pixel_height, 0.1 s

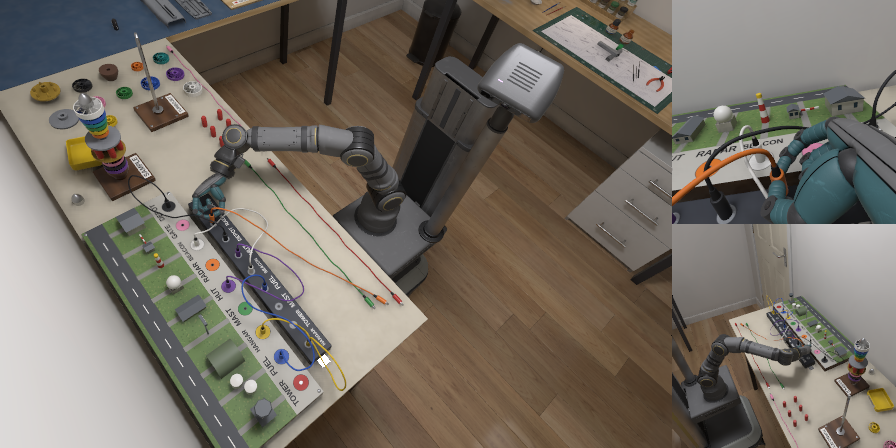R -198 929 582, 27 59 -76, -95 4 -30, 2, tips 14 28 91, 18 47 93, 5 38 53. Base. Camera 987, 11 84 53, 99 -13 0

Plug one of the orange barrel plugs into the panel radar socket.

R211219051501500499498t502510496i499490494m500500500
